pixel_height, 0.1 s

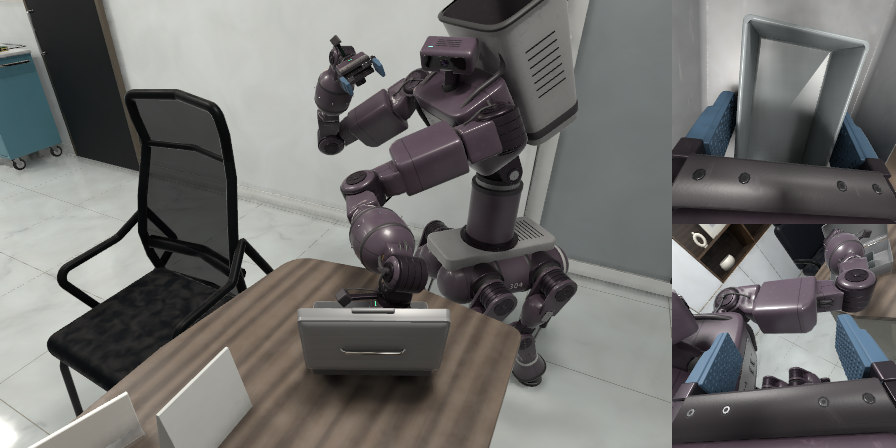R 72 301 1330, 35 17 -92, -88 40 -25, 94. L 55 687 701, -34 94 1, 4 0 100, 88. Camera 713, -2 50 86, 100 3 0

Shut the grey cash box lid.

R364078412 L373326055
